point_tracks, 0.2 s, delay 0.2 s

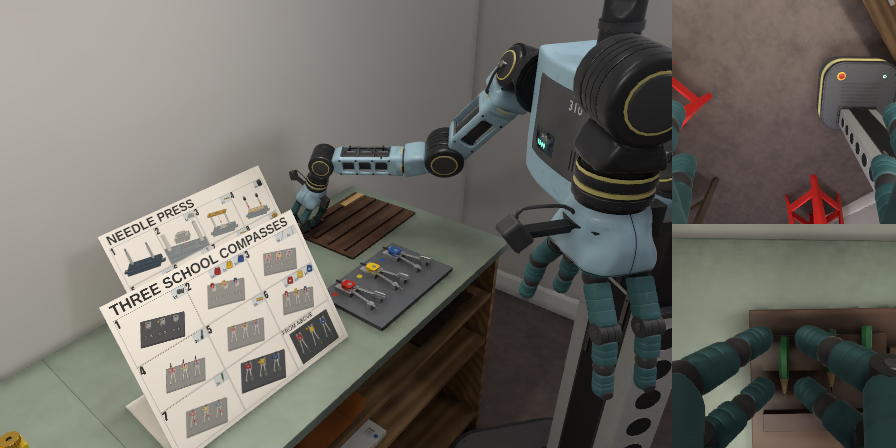R -86 -9 1548, -24 69 69, 65 -41 64, 12, tips 19 -14 131, 19 14 131, -19 14 131, -19 -14 131. L 224 94 504, 5 86 51, -17 -49 85, 112, tips 19 66 131, 19 -66 131, -19 -66 131, -19 66 131. Base. Camera 814, -5 -86 -51
0: (313.6, 188.6, 1.465)
1: (300.6, 222.1, 1.537)
2: (308.4, 217.4, 1.558)
3: (0.019, -0.014, 0.131)
4: (0.019, 0.014, 0.131)
5: (-0.019, 0.014, 0.131)
6: (-0.019, -0.014, 0.131)
10: (605.7, 211.0, 0.443)
11: (544.1, 282.9, 0.560)
12: (623.7, 377.8, 0.448)
13: (0.019, 0.066, 0.131)
14: (0.019, -0.066, 0.131)
15: (-0.019, -0.066, 0.131)
16: (-0.019, 0.066, 0.131)
base: (0.000, 0.000, 0.000)

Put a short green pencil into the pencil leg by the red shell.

0: (313.6, 192.7, 1.472)
1: (300.6, 225.9, 1.544)
2: (308.4, 221.2, 1.565)
3: (0.019, -0.015, 0.131)
4: (0.019, 0.015, 0.132)
5: (-0.019, 0.015, 0.131)
10: (606.2, 211.0, 0.443)
11: (544.3, 283.0, 0.560)
12: (624.0, 377.9, 0.448)
